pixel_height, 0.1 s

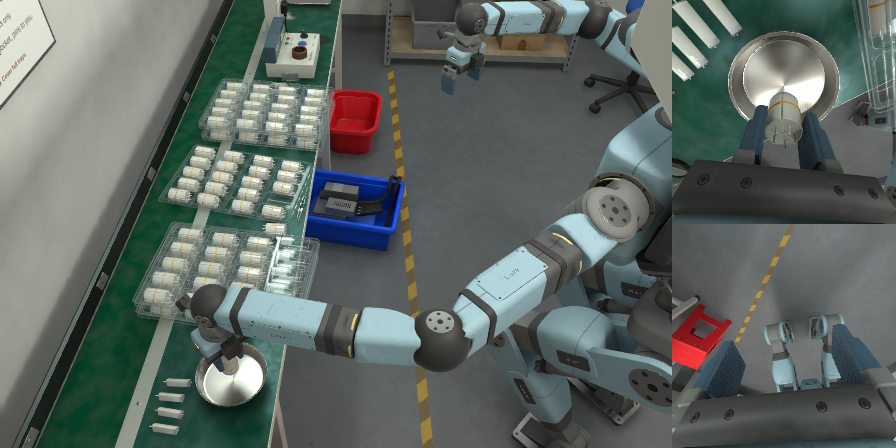R 322 845 1318, 0 100 0, 76 0 65, 94. L -233 1008 594, 0 100 0, 76 0 65, 35. Camera 1119, -1 73 69, 100 1 0

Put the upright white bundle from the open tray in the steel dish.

R460080274 L226355108500500500465
